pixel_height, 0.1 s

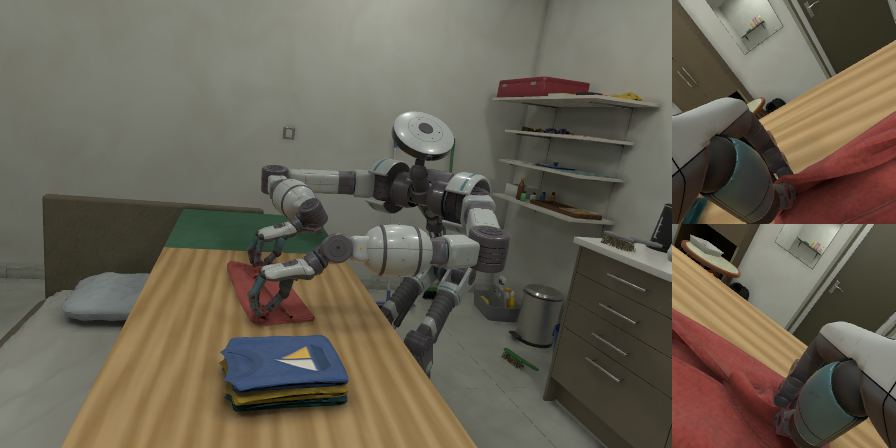R -197 509 1478, -28 95 -11, -88 -30 -36, 0, tips 19 48 152, 28 67 155, 5 67 154. L -136 517 1146, -29 95 -11, 88 31 35, 0, tips 21 -51 151, 27 -71 153, 6 -70 153. Base. Camera 551, 3 22 97, 99 -11 0

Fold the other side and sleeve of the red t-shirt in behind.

R261264043502500493535t503480501i501520500m500519501 L263308034502500494535t500522503i502486501m500484502 B500500500
